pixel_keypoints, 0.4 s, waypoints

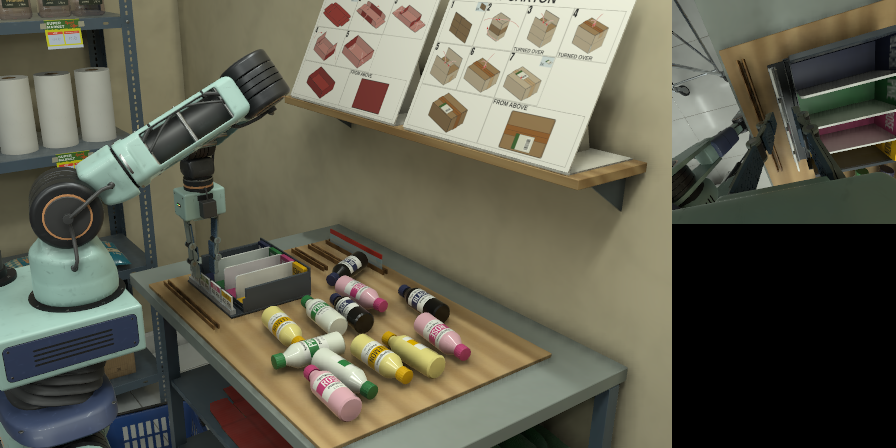R -291 92 1638, 1 93 36, 82 -21 53, 30. Base. Camera 726, -1 -94 -34

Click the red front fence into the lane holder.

R395452497390527510408516509 B500500500
